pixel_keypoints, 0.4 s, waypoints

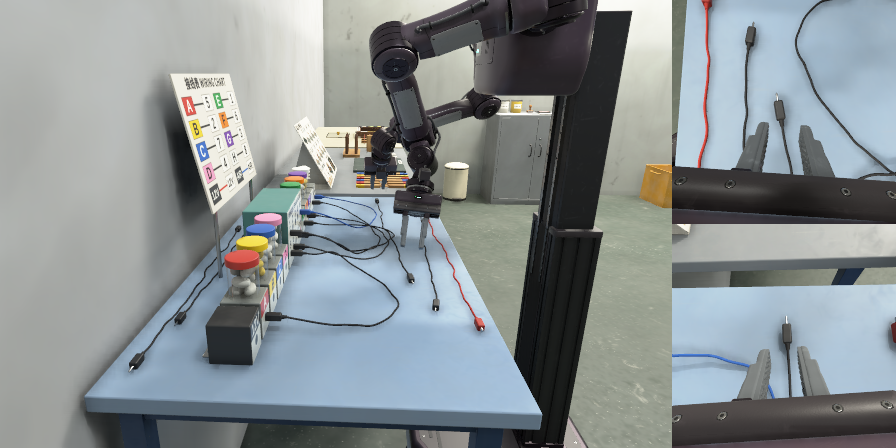R 152 -140 1651, -2 63 78, 100 -1 3, 28. L 182 45 1083, -16 96 -23, -98 -13 17, 32. Base. Camera 462, 0 -95 -31

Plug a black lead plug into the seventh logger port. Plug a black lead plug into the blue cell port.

R544405501535441501548441500 L582456499566525498588529499 B500500500
